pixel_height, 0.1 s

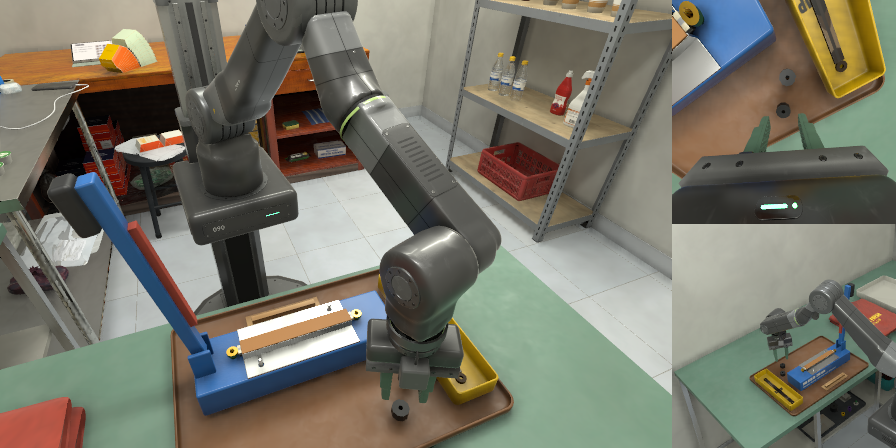R 91 502 292, 0 100 0, 100 0 -10, 40. Base. Camera 573, 0 59 80, 100 1 0

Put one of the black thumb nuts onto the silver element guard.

R403390067500498500500 B500500500
